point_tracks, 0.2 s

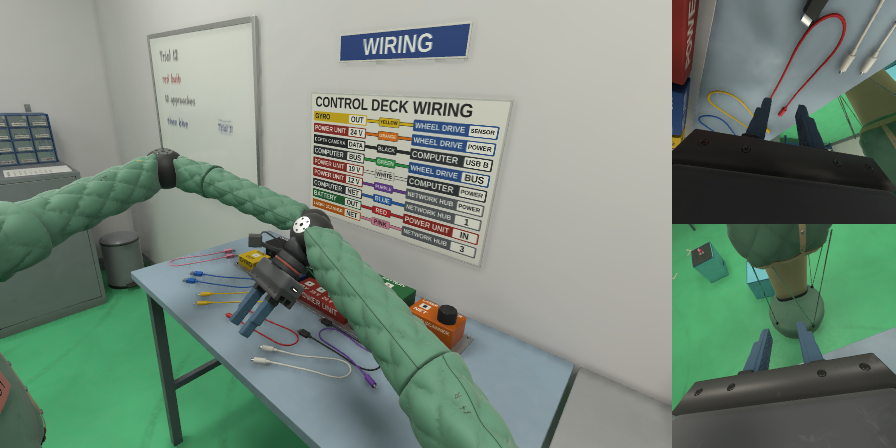R -173 183 653, -61 77 -19, -59 -28 76, 35. L -155 182 934, -48 85 24, -29 11 -95, 35. Base. Camera 587, 4 -94 -34
0: (282.8, 270.7, 0.677)
1: (247.3, 330.2, 0.632)
2: (235.6, 315.5, 0.674)
10: (296.8, 254.4, 0.906)
11: (271.4, 295.1, 0.908)
12: (280.7, 289.0, 0.960)
base: (0.000, 0.000, 0.000)

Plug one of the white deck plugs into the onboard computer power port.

0: (262.4, 281.9, 0.654)
1: (226.2, 345.5, 0.602)
2: (211.6, 330.1, 0.639)
10: (305.3, 280.5, 0.842)
11: (269.6, 315.7, 0.854)
12: (278.0, 305.5, 0.906)
